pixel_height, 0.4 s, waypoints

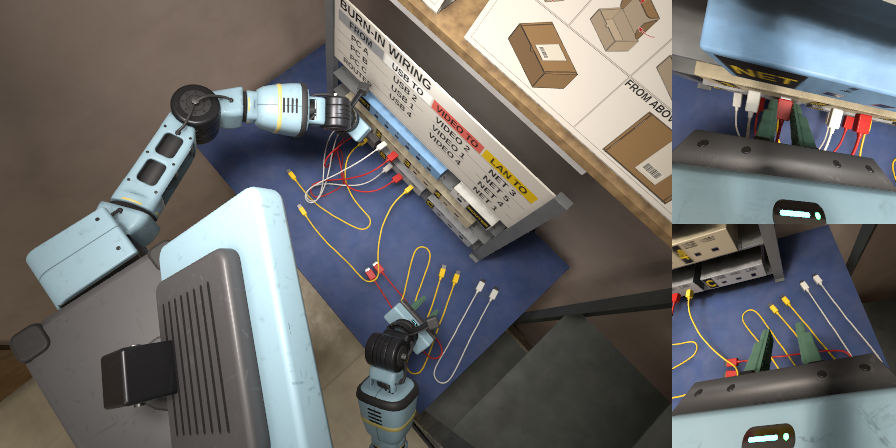R 228 1022 85, 58 65 49, 66 -2 -75, 33. L 79 1028 585, 38 87 33, 65 1 -76, 19. Base. Camera 1166, 0 96 28, 100 0 0

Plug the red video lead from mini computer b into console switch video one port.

R426307144 L365124138500500500481 B500500500
